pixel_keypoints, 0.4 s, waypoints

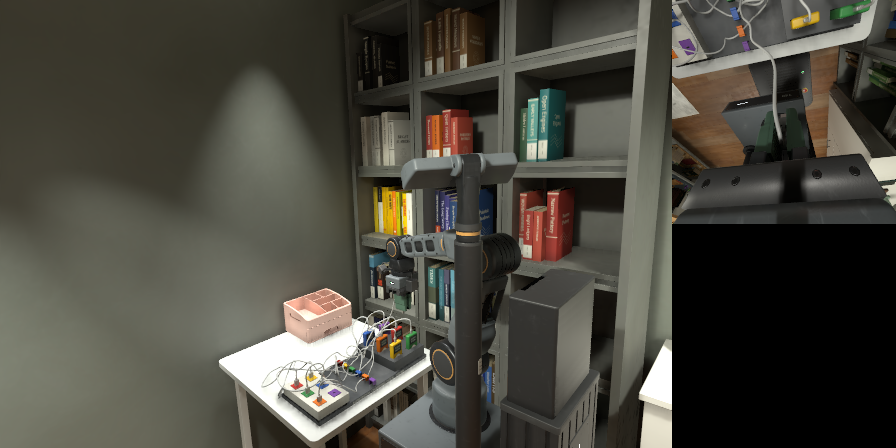R 211 255 1199, 7 98 18, 76 -17 63, 10. Base. Camera 762, -6 -98 -18

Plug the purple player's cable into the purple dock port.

R558597498558652500562649496 B500500500
